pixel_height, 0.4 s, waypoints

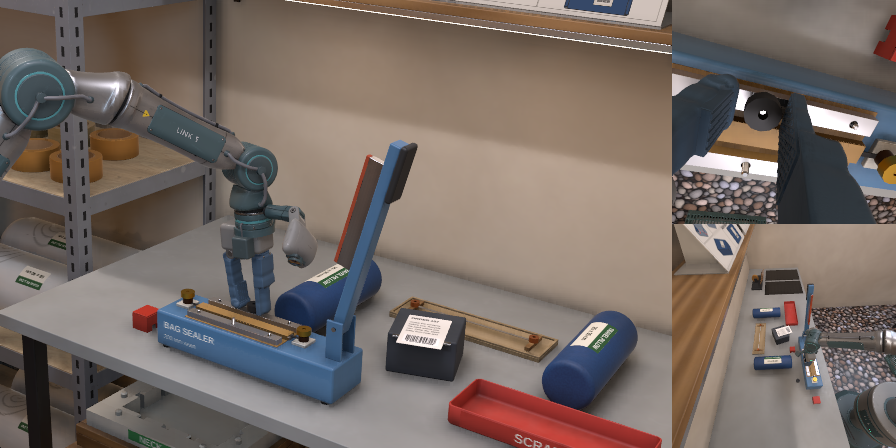R -97 757 1645, 10 99 -7, 84 -12 -53, 32. Base. Camera 854, 1 34 94, 100 -4 0

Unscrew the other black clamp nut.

R258305097500510500468
